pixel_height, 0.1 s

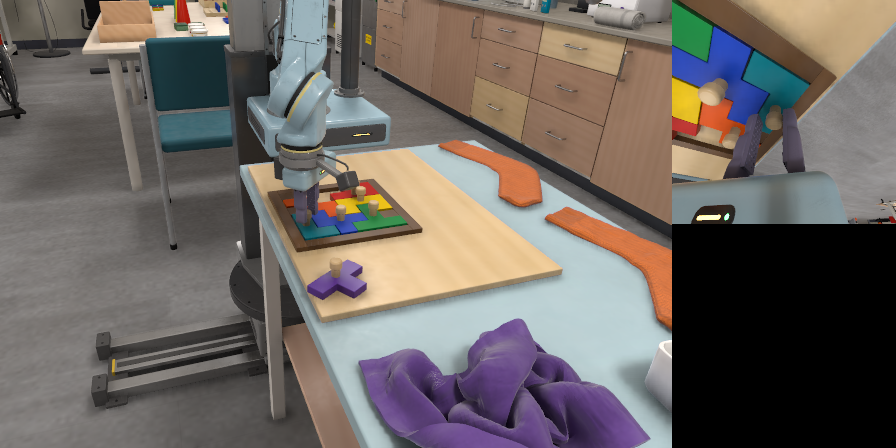R -48 388 753, 0 100 0, -46 0 -89, 25. Camera 437, 1 47 88, 100 -1 0

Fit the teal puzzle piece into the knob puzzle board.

R302204067500502500500
